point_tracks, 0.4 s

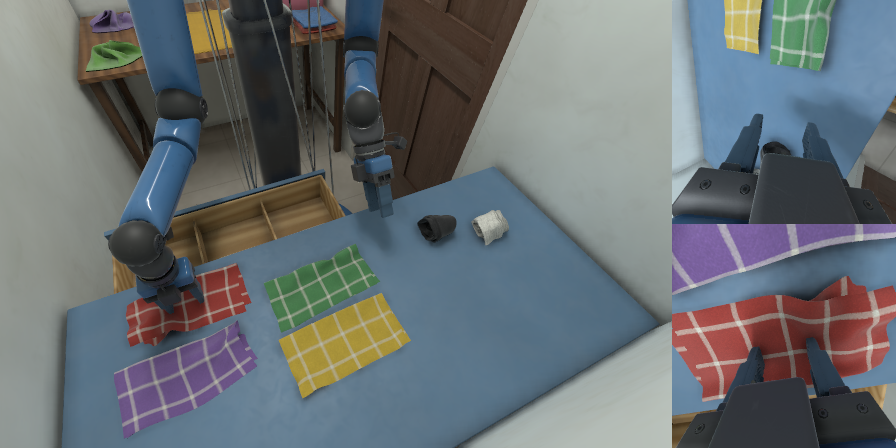R -329 166 716, -2 60 80, -92 30 -25, 54. L 103 -37 767, 21 92 34, -35 -25 90, 51. Base. Camera 1444, 2 -61 -79
0: (161.6, 272.8, 0.621)
1: (200.9, 293.5, 0.726)
2: (165.9, 305.5, 0.707)
10: (370.1, 156.5, 0.726)
11: (372.3, 204.2, 0.799)
12: (386.8, 210.6, 0.735)
base: (0.000, 0.000, 0.000)

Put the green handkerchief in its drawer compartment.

0: (162.6, 273.8, 0.624)
1: (200.1, 294.8, 0.728)
2: (168.1, 305.8, 0.711)
